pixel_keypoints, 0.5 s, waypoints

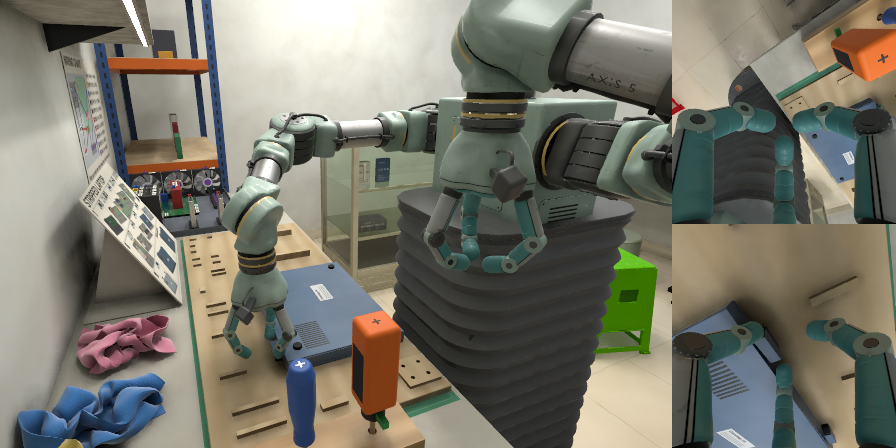R -124 210 683, 2 94 33, -83 -17 53, 48, tips 0 -30 146, 28 16 146, -29 17 146. L 154 47 437, 0 94 33, -93 12 -34, 19, tips 0 17 132, 15 -9 133, -15 -9 133. Base. Camera 467, 0 -94 -33

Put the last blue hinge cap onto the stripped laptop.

R424576492446680490415660495t500491502i500500500m500499500 L650401500623564502648557498t500500500i500500500m500500500 B500500500
